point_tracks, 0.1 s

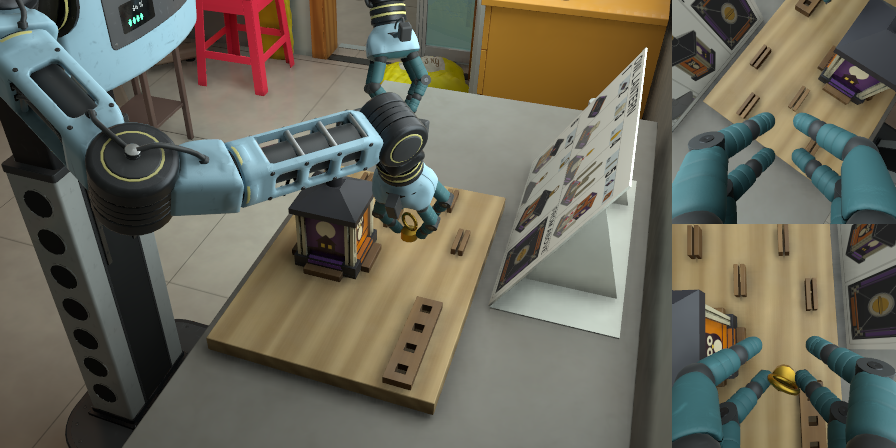R 112 -10 1050, 21 46 86, 92 22 -34, 37, tips 19 -26 131, 19 27 131, -19 18 135, -19 -19 135. L 107 -197 1208, 14 98 15, -97 17 -16, 15, tips 19 15 131, 19 -15 131, -19 -16 131, -19 15 131. Base. Camera 798, -3 -78 -62
0: (401.4, 172.9, 0.947)
1: (393.5, 211.9, 1.060)
2: (430.6, 220.2, 1.041)
3: (0.019, -0.026, 0.131)
4: (0.019, 0.027, 0.131)
5: (-0.019, 0.018, 0.135)
6: (-0.019, -0.019, 0.135)
10: (389.6, 32.3, 1.190)
11: (388.9, 106.7, 1.206)
12: (408.8, 103.8, 1.211)
13: (0.019, 0.015, 0.131)
14: (0.019, -0.015, 0.131)
15: (-0.019, -0.016, 0.131)
16: (-0.019, 0.015, 0.131)
base: (0.000, 0.000, 0.000)

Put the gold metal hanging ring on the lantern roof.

0: (369.0, 129.5, 0.941)
1: (363.2, 173.1, 1.054)
2: (400.2, 180.8, 1.036)
5: (-0.019, 0.005, 0.131)
6: (-0.019, -0.006, 0.131)
10: (389.8, 32.3, 1.190)
11: (388.9, 106.7, 1.206)
12: (409.1, 103.8, 1.212)
14: (0.019, -0.016, 0.131)
16: (-0.019, 0.016, 0.131)
